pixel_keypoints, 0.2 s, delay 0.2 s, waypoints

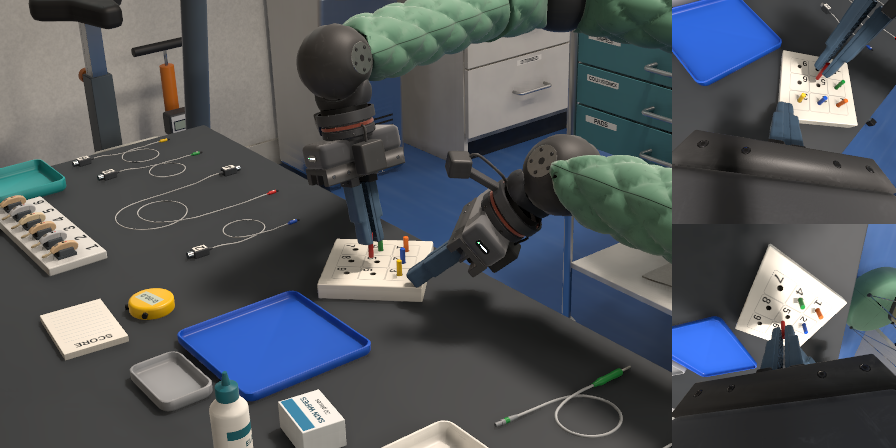R 40 11 1347, 20 96 21, 83 -28 49, 5. L 98 58 1299, -70 53 47, 27 -41 87, 0. Camera 1437, -6 -91 -42

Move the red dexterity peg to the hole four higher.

R491378488503528489518521488 L661494501584570503580584500
